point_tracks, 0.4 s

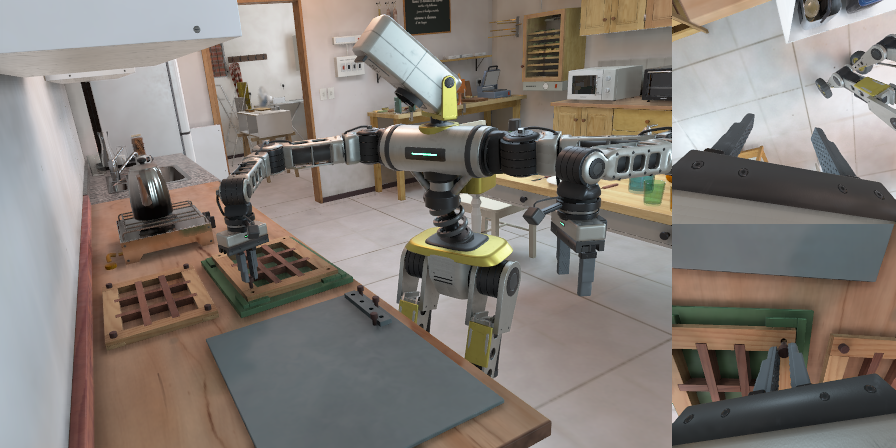R -208 123 1160, 10 94 31, -73 28 -62, 14. L 432 98 877, 10 94 32, 4 -32 95, 80. Base. Camera 544, -10 -94 -32
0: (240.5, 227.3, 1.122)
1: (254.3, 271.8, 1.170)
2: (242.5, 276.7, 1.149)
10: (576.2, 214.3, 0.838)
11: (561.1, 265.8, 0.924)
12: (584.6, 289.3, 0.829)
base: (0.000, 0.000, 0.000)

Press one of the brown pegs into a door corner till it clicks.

0: (240.2, 227.9, 1.123)
1: (251.6, 273.4, 1.166)
2: (244.6, 276.3, 1.154)
10: (576.1, 214.4, 0.839)
11: (561.1, 265.8, 0.924)
12: (584.6, 289.3, 0.829)
